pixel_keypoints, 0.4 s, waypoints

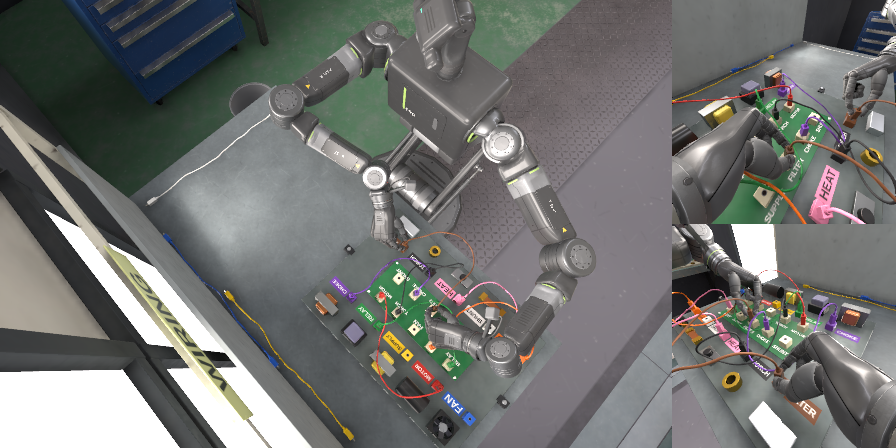R 194 56 1155, 58 50 64, -39 86 -33, 2, tips 16 34 124, 16 58 125, 6 45 63, -10 43 56, -22 42 51. L 265 234 1080, -4 -32 95, 100 -9 1, 3, tips 15 -33 124, 16 -56 125, 7 -45 64, -10 -43 56, -22 -42 51. Base. Camera 1169, -1 -33 -94

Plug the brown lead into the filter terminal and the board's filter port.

R549488510568524503565530506t500513496i502487495m500500500r500500500l500500499 L618664506599627505594630504t501486496i502514495m500500500r499500500l500500500 B500500500
